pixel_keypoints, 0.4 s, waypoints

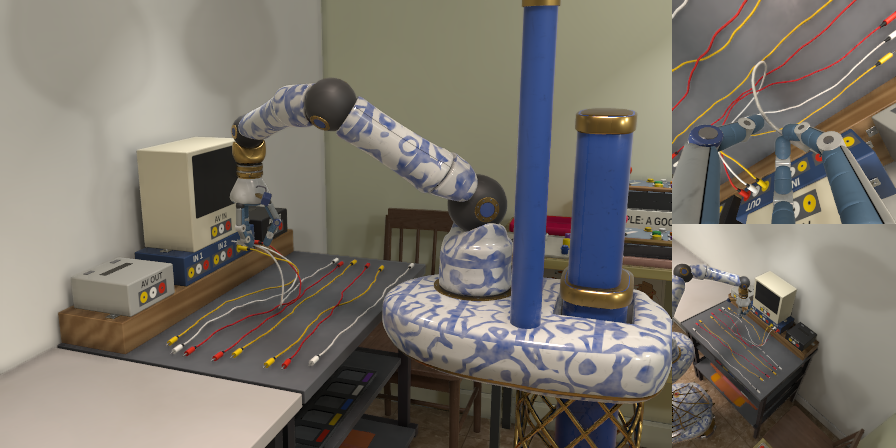R -194 37 1631, 0 97 25, -100 -1 1, 18, tips 0 -34 147, 8 2 145, -8 3 145. Base. Camera 608, -2 -97 -25

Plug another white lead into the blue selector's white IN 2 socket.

R421465552424537551416535555t500500499i493500497m507499497 B500500500
